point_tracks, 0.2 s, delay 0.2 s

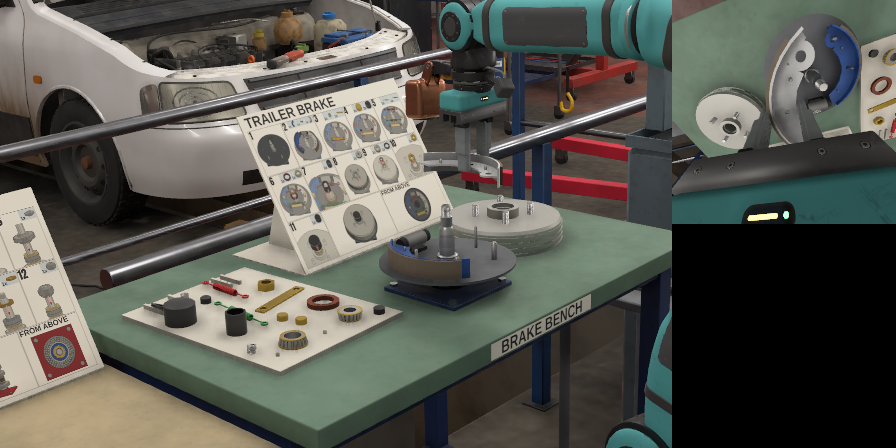R 225 -103 1831, 5 95 29, -75 23 -63, 35. Camera 1466, -5 -95 -30
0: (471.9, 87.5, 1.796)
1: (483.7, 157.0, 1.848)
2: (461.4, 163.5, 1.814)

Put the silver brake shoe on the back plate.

0: (475.8, 136.0, 1.831)
1: (480.5, 204.9, 1.873)
2: (472.9, 207.7, 1.860)
